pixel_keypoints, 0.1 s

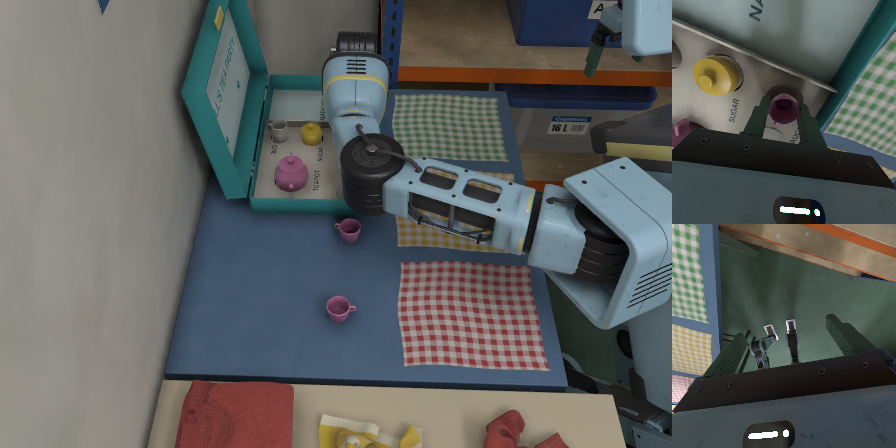R 547 -317 1326, 0 66 75, 90 -32 28, 110. L 35 -184 1382, -1 62 79, 99 -9 8, 38. Base. Camera 948, 0 -66 -75

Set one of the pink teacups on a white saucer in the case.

R796176500 L518298501534363501498367500 B500500500
